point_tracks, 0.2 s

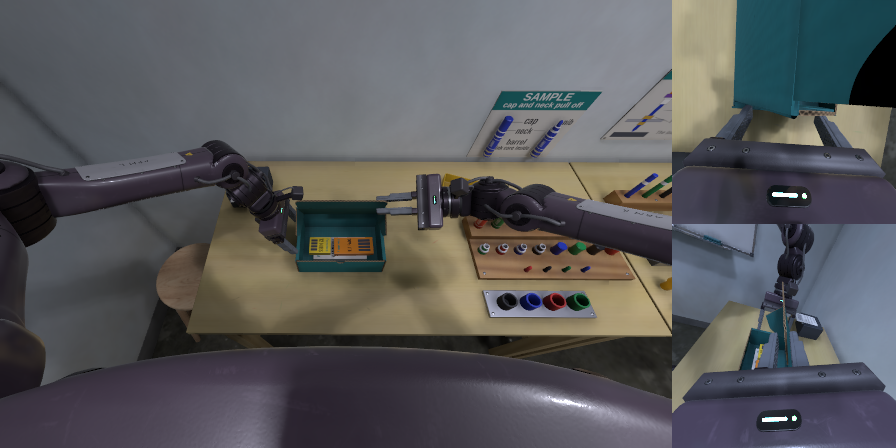R 101 -41 603, -97 4 26, 0 -99 14, 16. L -112 26 740, 36 49 79, 0 85 -53, 90. Base. Head 0 58. Camera 1526, 0 -53 -85
0: (439.6, 201.2, 0.572)
1: (381.4, 212.3, 0.600)
2: (381.0, 196.2, 0.605)
10: (268.5, 208.7, 0.645)
11: (291.5, 251.1, 0.711)
12: (294.9, 215.6, 0.769)
base: (0.000, 0.000, 0.000)
head: (0.001, 1.013)

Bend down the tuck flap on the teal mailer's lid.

0: (439.5, 200.4, 0.573)
1: (381.3, 208.3, 0.603)
2: (381.1, 198.9, 0.606)
10: (270.7, 213.2, 0.659)
11: (292.1, 254.7, 0.725)
12: (295.3, 219.5, 0.784)
